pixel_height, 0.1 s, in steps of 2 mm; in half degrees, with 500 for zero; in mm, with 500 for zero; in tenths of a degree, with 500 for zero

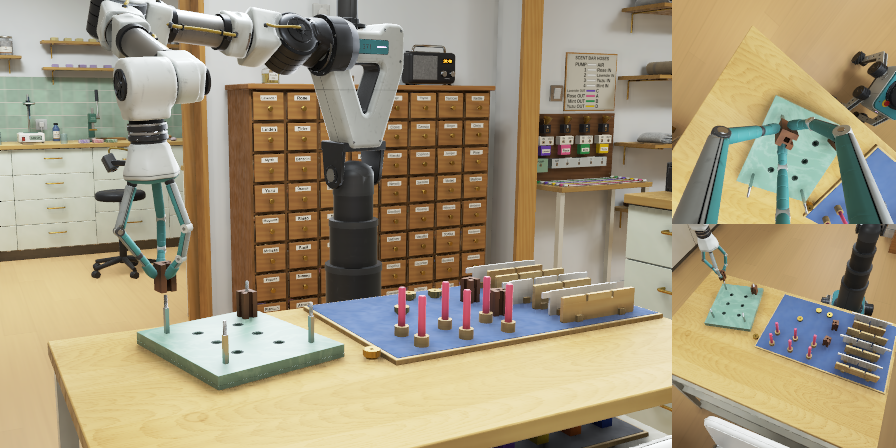R -276 261 1168, 4 100 6, 82 -7 57, 16, tips 0 -13 197, 15 4 198, -14 5 199. Base. Camera 1145, 0 16 99, 100 0 0

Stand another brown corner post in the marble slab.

R160273439499499500485t500504499i486496495m511496497 B500500500
